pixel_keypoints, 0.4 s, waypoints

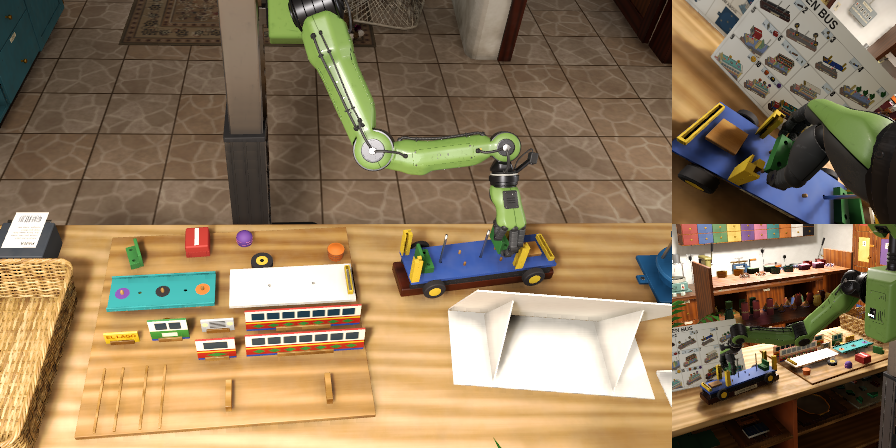R 386 38 1462, -9 69 72, 19 72 -67, 53, tips 16 10 124, 24 78 125, 7 79 125, -10 43 56. Base. Camera 1172, 4 -70 -72

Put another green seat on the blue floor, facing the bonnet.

R680470502660511498668539505t499516499i499492499m500493499r500500500 B500500500
